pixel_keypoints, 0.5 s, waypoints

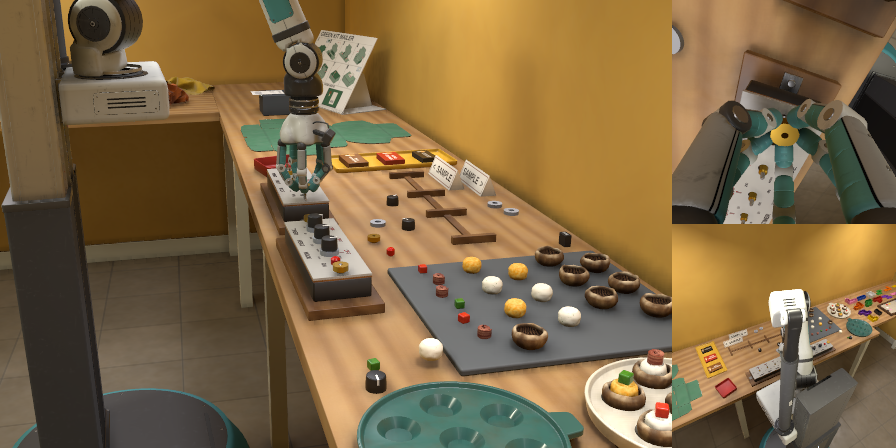R -63 -82 1580, 1 95 32, -92 -12 38, 20, tips 0 -16 147, 17 -5 146, 11 16 146, -11 15 146, -17 -5 146. Base. Camera 528, -1 -95 -32

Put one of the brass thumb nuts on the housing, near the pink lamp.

R468358501475444503463442499t500509496i488502494m490491493r508490493l511506494 B500500500
